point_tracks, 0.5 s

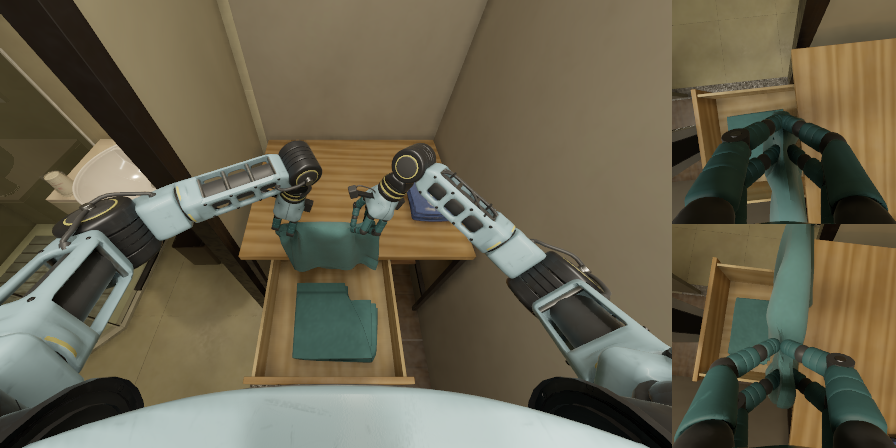R 62 6 625, -40 56 72, -13 -81 57, 0, tips 19 -11 129, 19 4 127, -19 10 128, -19 -6 127. L -134 2 629, -30 51 80, 12 -82 56, 0, tips 18 3 130, 19 -5 133, -19 -8 128, -19 9 129. Base. Head 0 55. Camera 958, 0 -57 -82
0: (384.3, 195.5, 0.539)
1: (359.6, 228.5, 0.619)
2: (358.2, 222.2, 0.631)
3: (0.019, -0.011, 0.129)
4: (0.019, 0.004, 0.127)
5: (-0.019, 0.010, 0.128)
6: (-0.019, -0.006, 0.127)
10: (290.8, 196.4, 0.532)
11: (284.6, 220.7, 0.635)
12: (282.8, 227.0, 0.623)
13: (0.018, 0.003, 0.130)
14: (0.019, -0.005, 0.133)
15: (-0.019, -0.008, 0.128)
16: (-0.019, 0.009, 0.129)
base: (0.000, 0.000, 0.000)
head: (0.000, 0.960)

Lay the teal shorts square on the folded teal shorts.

0: (380.3, 211.3, 0.586)
1: (357.9, 240.1, 0.666)
2: (356.6, 234.1, 0.678)
3: (0.019, 0.017, 0.112)
4: (0.019, -0.029, 0.099)
5: (-0.019, -0.028, 0.099)
6: (-0.019, 0.028, 0.099)
10: (294.2, 212.5, 0.580)
11: (287.9, 232.8, 0.682)
12: (286.3, 238.8, 0.671)
13: (0.018, -0.027, 0.107)
14: (0.019, 0.041, 0.088)
15: (-0.019, 0.028, 0.099)
16: (-0.019, -0.028, 0.098)
